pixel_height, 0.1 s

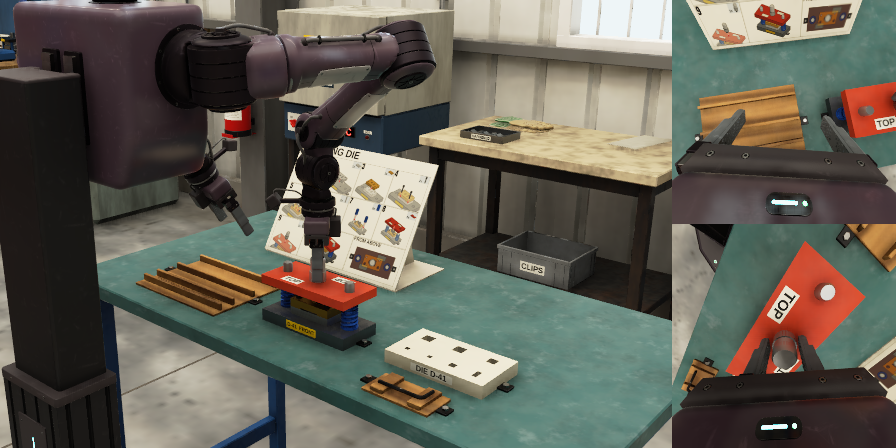R -35 604 1551, 0 100 -1, 2 1 100, 40. L -219 555 1720, 42 86 29, 57 0 -82, 110. Base. Camera 724, 0 31 95, 100 0 0

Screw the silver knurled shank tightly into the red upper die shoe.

R317271121500500500460 L233221170500500500500 B500500500
